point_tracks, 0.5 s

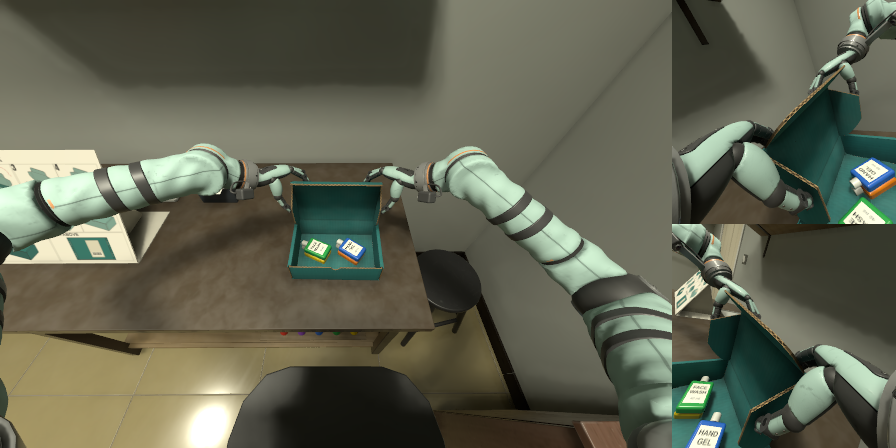R 90 -63 535, -47 58 67, -52 -79 32, 61, tips 12 2 104, 18 76 106, 3 76 105. L -89 -66 537, 47 59 66, -54 78 -31, 61, tips 12 -2 104, 18 -76 105, 3 -75 105. Base. Head 0 45. Camera 564, 0 -62 -79
0: (407.5, 158.1, 0.455)
1: (382.8, 209.9, 0.522)
2: (363.3, 184.1, 0.548)
3: (0.012, 0.002, 0.104)
4: (0.018, 0.076, 0.106)
5: (0.003, 0.076, 0.105)
10: (263.9, 156.2, 0.459)
11: (287.6, 208.3, 0.525)
12: (307.6, 183.3, 0.550)
13: (0.012, -0.002, 0.104)
14: (0.018, -0.076, 0.105)
15: (0.003, -0.075, 0.105)
base: (0.000, 0.000, 0.000)
head: (0.001, 0.779)

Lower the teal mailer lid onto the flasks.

0: (401.9, 180.6, 0.448)
1: (382.8, 228.5, 0.525)
2: (357.2, 206.6, 0.533)
3: (0.013, 0.004, 0.105)
4: (0.018, 0.076, 0.105)
10: (268.4, 179.0, 0.451)
11: (286.9, 227.1, 0.527)
12: (312.8, 205.9, 0.535)
13: (0.013, -0.004, 0.105)
15: (0.003, -0.076, 0.105)
head: (0.000, 0.779)
